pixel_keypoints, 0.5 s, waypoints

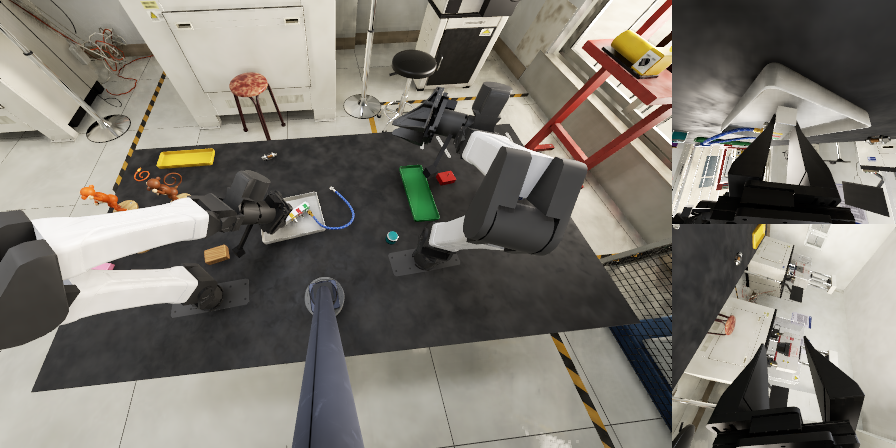R 155 -242 569, -90 -37 24, -23 -6 -97, 50. L -170 -4 681, 42 -5 91, -65 -72 26, 21. Camera 625, 0 -46 -89

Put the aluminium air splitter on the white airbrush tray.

L413500503438487506448507500
